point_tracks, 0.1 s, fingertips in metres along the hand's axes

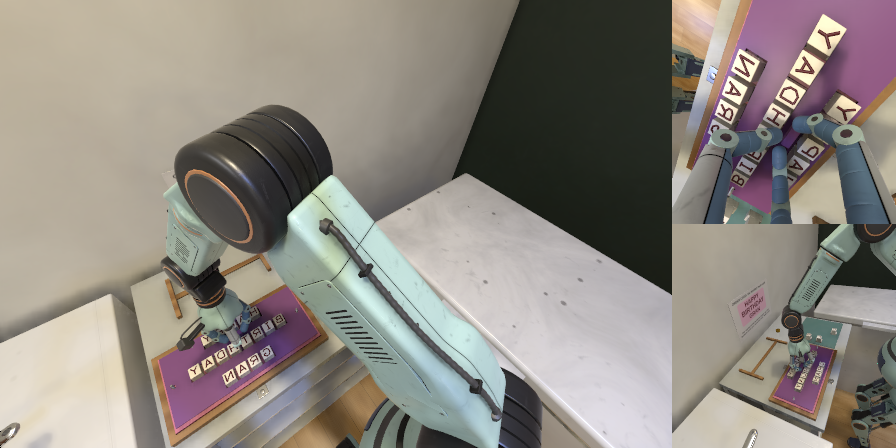R -241 266 667, 9 77 63, -57 -48 67, 22, tips 0 -11 141, 23 6 145, -22 6 145. Base. Camera 1544, 0 -68 -73
0: (216.4, 304.5, 0.592)
1: (237.3, 340.8, 0.653)
2: (231.6, 327.7, 0.681)
3 thumb: (0.000, -0.011, 0.141)
4 index: (0.023, 0.006, 0.145)
5 middle: (-0.022, 0.006, 0.145)
base: (0.000, 0.000, 0.000)

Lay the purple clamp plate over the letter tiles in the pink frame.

0: (216.3, 305.4, 0.582)
1: (237.3, 341.6, 0.645)
2: (231.0, 327.0, 0.675)
3 thumb: (0.000, -0.018, 0.143)
4 index: (0.023, 0.007, 0.145)
5 middle: (-0.023, 0.007, 0.145)
